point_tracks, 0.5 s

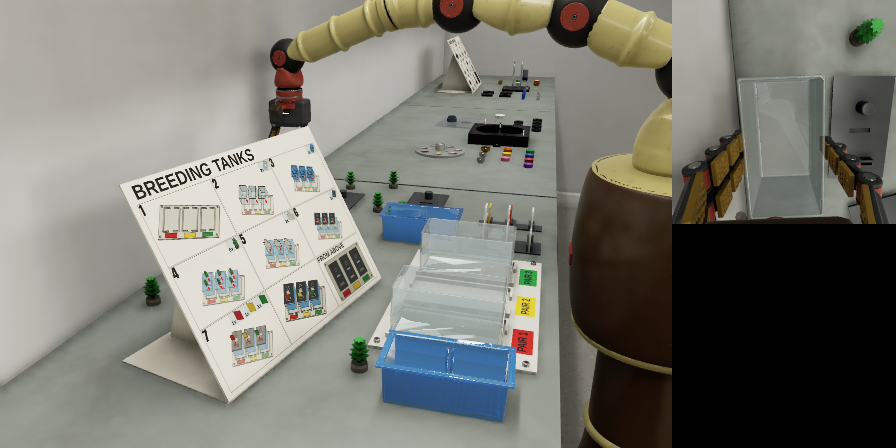R -107 -129 1540, 2 94 34, 95 9 -29, 85. Base. Camera 479, -1 -94 -34
0: (289.6, 122.9, 1.499)
1: (272.0, 169.7, 1.556)
2: (311.7, 172.4, 1.525)
base: (0.000, 0.000, 0.000)

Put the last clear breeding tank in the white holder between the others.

0: (290.4, 112.1, 1.483)
1: (273.9, 160.1, 1.537)
2: (311.6, 162.0, 1.512)
